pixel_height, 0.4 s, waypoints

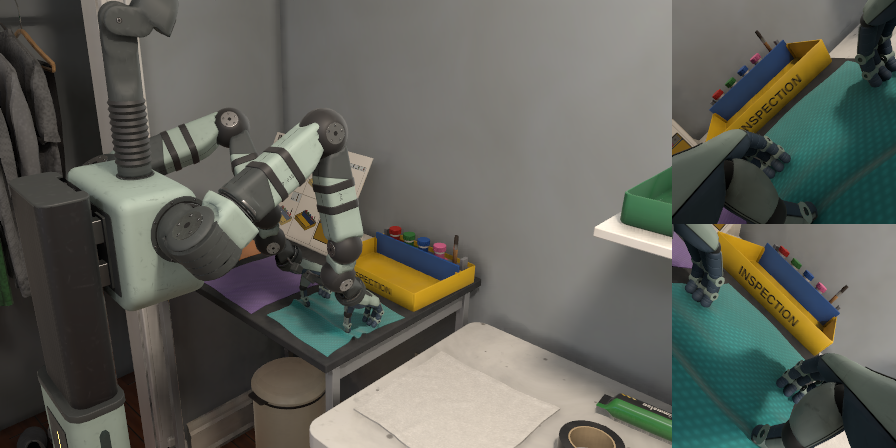R 49 740 1222, -10 99 12, 74 -1 67, 44, tips 12 11 105, 18 68 105, 4 68 105, -11 68 103. L -46 741 1340, 13 99 -11, -74 2 -67, 47, tips 12 -10 104, 17 -69 105, 3 -69 105, -10 -70 102. Base. Camera 757, 0 38 93, 100 0 0

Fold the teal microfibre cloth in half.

R357324013500500500501t500500500i500500500m500501500r500500500 L316299012500500500501t500500500i500500500m500500500r500500500 B500500500
